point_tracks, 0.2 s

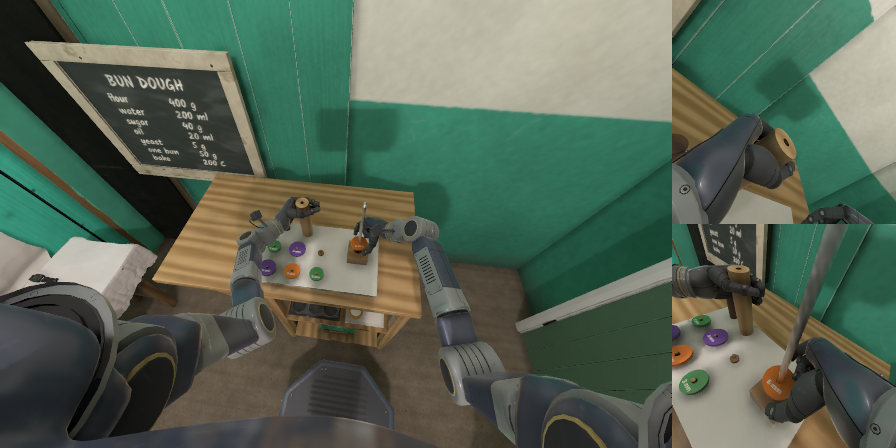R 80 59 794, -40 63 66, -28 -78 56, 44, tips 15 6 124, 15 87 126, 6 44 74, -10 41 66, -21 39 59. L -67 -61 803, 99 -11 7, 13 81 -58, 4, tips 15 -32 124, 20 -50 125, 4 -52 123, -12 -48 122, -28 -57 109. Base. Head 8 54. Camera 781, 0 -59 -81
0: (378.6, 217.5, 0.714)
1: (362.8, 249.2, 0.776)
2: (356.2, 233.2, 0.812)
3: (0.015, 0.006, 0.124)
4: (0.015, 0.087, 0.126)
5: (0.006, 0.044, 0.074)
6: (-0.010, 0.041, 0.066)
7: (-0.021, 0.039, 0.059)
10: (278.5, 208.4, 0.794)
11: (315.3, 207.4, 0.796)
12: (314.7, 202.0, 0.809)
13: (0.015, -0.032, 0.124)
14: (0.020, -0.050, 0.125)
15: (0.004, -0.052, 0.123)
16: (-0.012, -0.048, 0.122)
17: (-0.028, -0.057, 0.109)
base: (0.000, 0.000, 0.000)
head: (0.141, 0.942)

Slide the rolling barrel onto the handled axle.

0: (385.8, 213.4, 0.706)
1: (369.3, 245.8, 0.768)
2: (362.3, 229.7, 0.804)
4: (0.016, 0.088, 0.126)
5: (0.006, 0.044, 0.073)
6: (-0.010, 0.040, 0.066)
7: (-0.021, 0.040, 0.059)
10: (277.1, 204.1, 0.776)
11: (314.7, 202.5, 0.779)
12: (314.1, 197.9, 0.791)
13: (0.016, -0.046, 0.120)
14: (0.020, -0.042, 0.122)
15: (0.004, -0.052, 0.124)
16: (-0.012, -0.047, 0.122)
17: (-0.027, -0.056, 0.110)
